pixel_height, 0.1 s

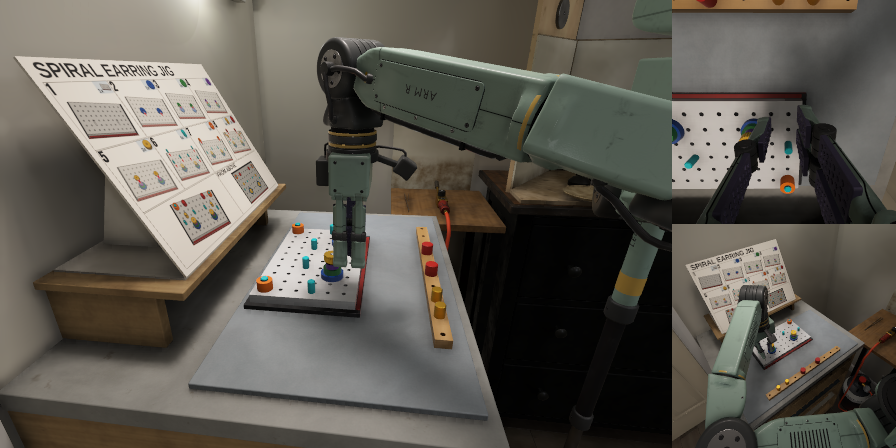R 19 241 487, -1 100 -1, -14 -1 -99, 26. Base. Camera 345, 0 38 92, 100 1 0

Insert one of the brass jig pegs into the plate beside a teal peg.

R384254098500500499500 B500500500
